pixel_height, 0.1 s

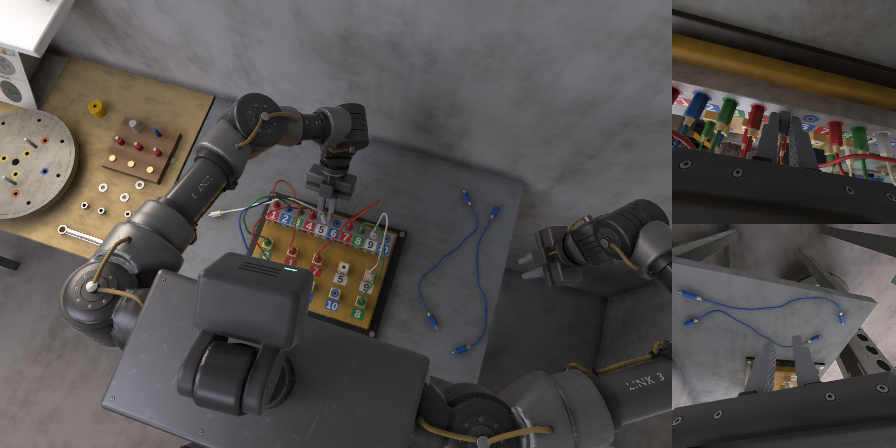R 368 1040 225, -30 95 -3, 12 0 -99, 21. L -74 1152 390, -19 80 -57, 95 0 -31, 13. Base. Camera 1238, -4 95 30, 100 4 0

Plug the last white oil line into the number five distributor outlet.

R526267198 L325213086500500500515 B500500500
